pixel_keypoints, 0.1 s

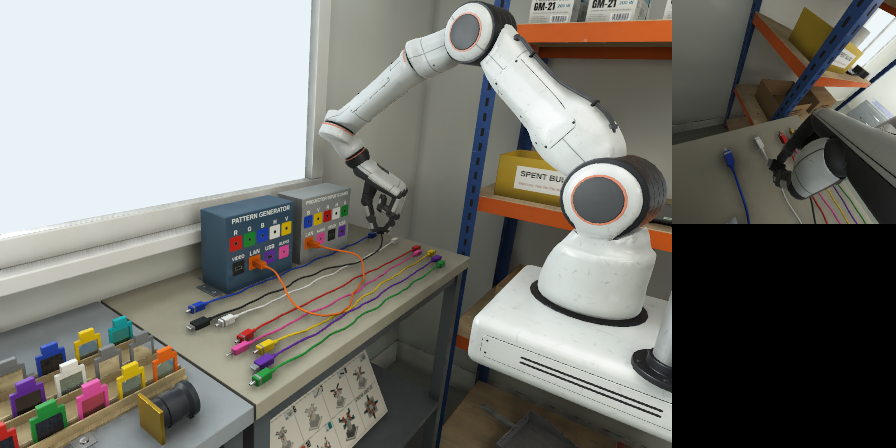R 124 4 1215, -7 93 36, 100 8 -1, 3, tips 18 49 176, 24 83 179, 9 64 89, -15 61 80, -31 60 72. Base. Camera 427, 6 -95 -30

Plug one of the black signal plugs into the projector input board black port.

R549435479540499479545499481t506526491i503474490m500500500r500501500l501500500 B500500500
